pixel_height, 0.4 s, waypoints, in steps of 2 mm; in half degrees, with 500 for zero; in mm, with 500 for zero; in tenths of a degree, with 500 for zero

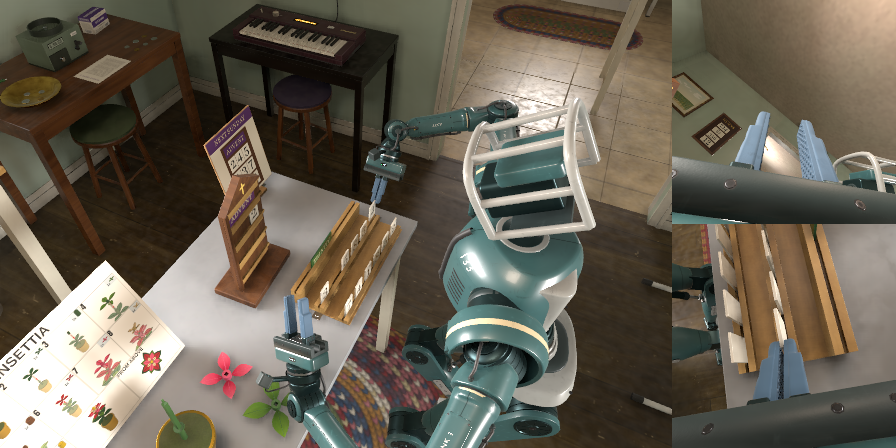R 118 1028 1068, -26 82 -51, -89 0 45, 3. L -79 807 547, -8 -78 62, 72 -48 -51, 30. Base. Camera 1893, 0 73 68, 100 0 0

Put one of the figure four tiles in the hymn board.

R359183467500500500497 L295302543 B500500500
